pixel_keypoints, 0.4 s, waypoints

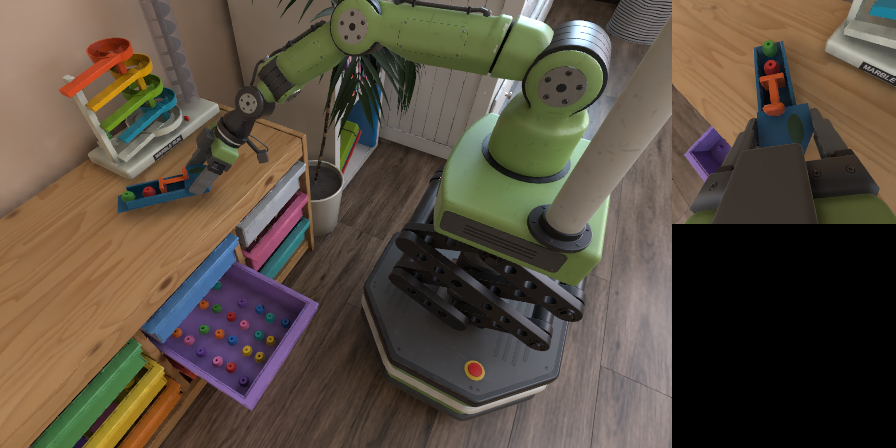R -315 -106 863, -68 62 39, -32 -73 61, 71. Camera 1181, 0 -64 -77

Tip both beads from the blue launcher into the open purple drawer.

R401393467374471462364437451
